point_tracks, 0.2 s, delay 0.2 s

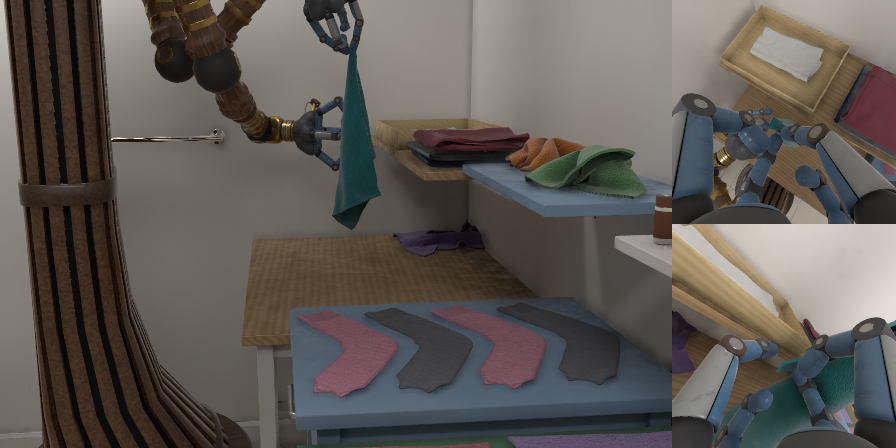R 59 -242 2065, 97 9 -22, -24 20 -95, 32, tips 0 -25 177, 34 0 132, 0 27 179, -34 0 133. L 36 -457 1941, 44 73 52, 89 -32 -31, 1, tips 0 7 177, 34 0 132, 3 -14 180, -34 0 132. Camera 1282, -1 -98 -20
0: (314.3, 131.6, 2.092)
1: (358.8, 133.4, 2.090)
2: (354.8, 135.1, 2.040)
3: (0.000, -0.025, 0.177)
4: (0.034, 0.000, 0.132)
5: (0.000, 0.027, 0.179)
6: (-0.034, 0.000, 0.133)
10: (328.0, 3.6, 1.879)
11: (352.6, 43.2, 1.938)
12: (345.3, 46.4, 1.945)
13: (0.000, 0.007, 0.177)
14: (0.034, 0.000, 0.132)
15: (0.003, -0.014, 0.180)
16: (-0.034, 0.000, 0.132)

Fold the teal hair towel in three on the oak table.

0: (315.4, 129.0, 2.093)
1: (359.8, 131.1, 2.083)
2: (354.6, 132.7, 2.035)
10: (328.3, -0.7, 1.870)
11: (352.5, 39.1, 1.932)
12: (345.4, 42.3, 1.937)
13: (0.000, 0.003, 0.175)
15: (0.000, -0.006, 0.176)
16: (-0.033, 0.000, 0.133)
